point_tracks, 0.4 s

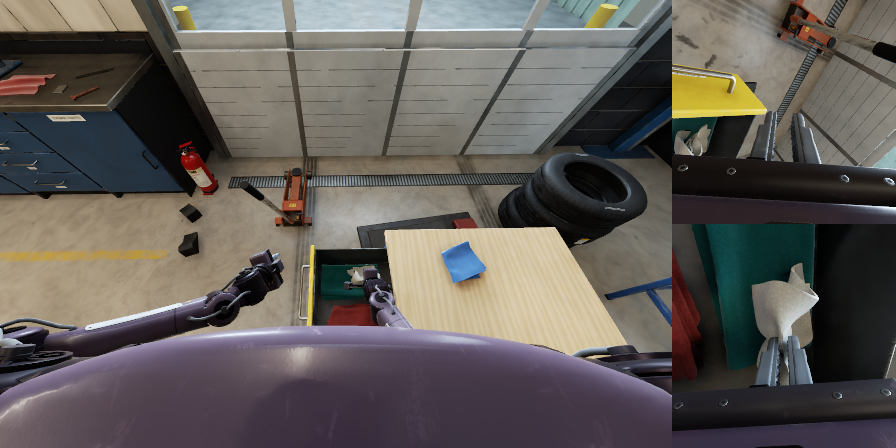R 126 226 921, 0 8 100, -5 -100 8, 8. L -195 119 756, 6 -17 98, -37 -92 -14, 15. Base. Head 0 58. Camera 1618, 0 -53 -85
0: (370.9, 284.4, 0.801)
1: (366.4, 282.4, 0.920)
2: (366.0, 275.4, 0.922)
10: (262.9, 272.8, 0.638)
11: (274.1, 254.0, 0.754)
12: (278.3, 263.5, 0.759)
base: (0.000, 0.000, 0.000)
head: (0.001, 1.011)

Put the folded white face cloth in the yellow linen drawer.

0: (370.7, 294.6, 0.812)
1: (366.1, 291.7, 0.930)
2: (365.9, 285.6, 0.933)
10: (263.0, 272.9, 0.638)
11: (274.1, 254.1, 0.753)
12: (278.4, 263.6, 0.758)
